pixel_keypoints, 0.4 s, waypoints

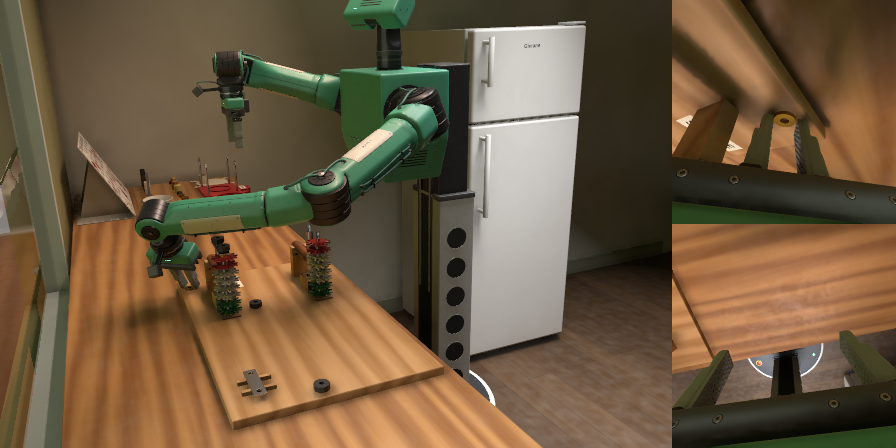R -285 -236 1711, 4 95 30, -32 -27 91, 110. L -350 140 1439, 19 71 68, -95 -4 31, 22. Base. Camera 580, -4 -95 -30

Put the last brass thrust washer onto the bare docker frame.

R395310500403379500395370500 L334527497348578495356579500 B500500500
